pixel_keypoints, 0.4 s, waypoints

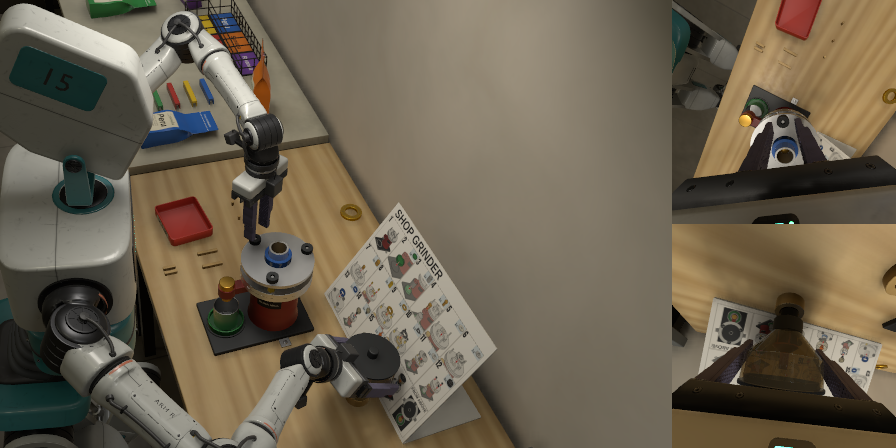R 78 300 1646, 55 18 82, -58 -62 53, 113. L -169 8 1683, -12 71 70, 54 -55 64, 40. Base. Camera 1434, 12 -71 -70

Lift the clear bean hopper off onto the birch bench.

R503713502554746503518683500 L423442500 B500500500
